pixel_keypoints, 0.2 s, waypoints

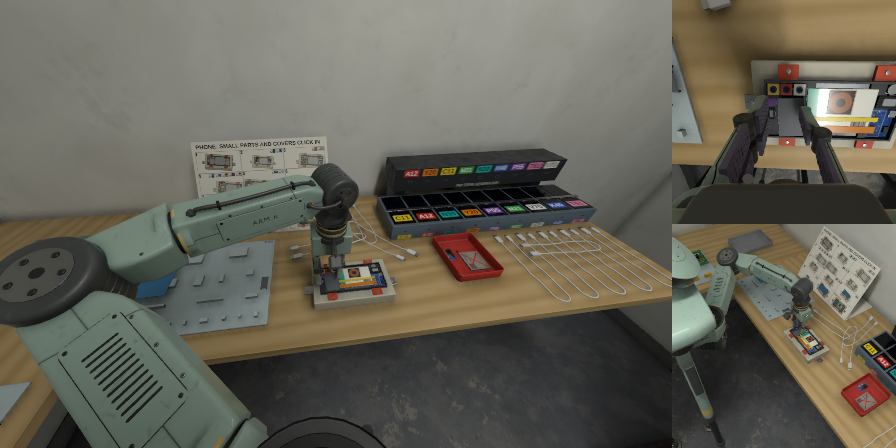R -18 119 582, -6 74 67, 99 -5 14, 36. Base. Camera 518, 0 -79 -62

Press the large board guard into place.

R491520497476575489500572490 B500500500
